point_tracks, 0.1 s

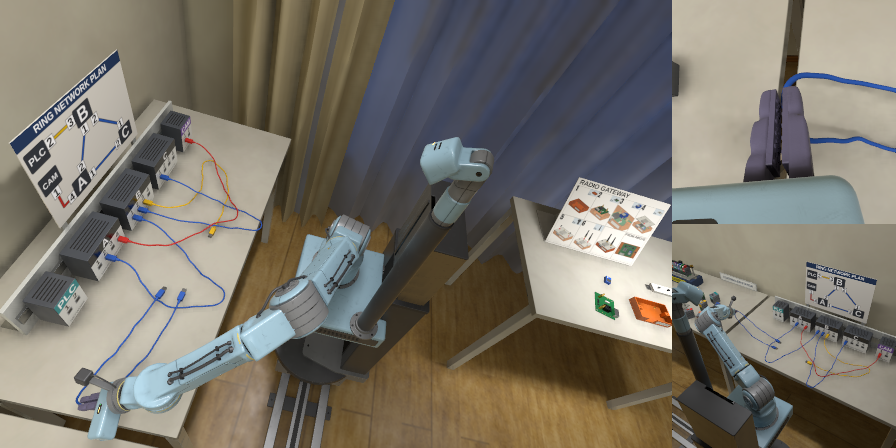R -539 386 804, -93 27 24, -7 -79 61, 3. Base. Camera 1105, 22 -60 -77
0: (130.0, 392.9, 0.775)
1: (83.9, 407.4, 0.798)
2: (87.4, 396.0, 0.811)
base: (0.000, 0.000, 0.000)

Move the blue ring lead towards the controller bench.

0: (114.6, 396.9, 0.790)
1: (70.3, 407.3, 0.816)
2: (74.1, 397.4, 0.828)
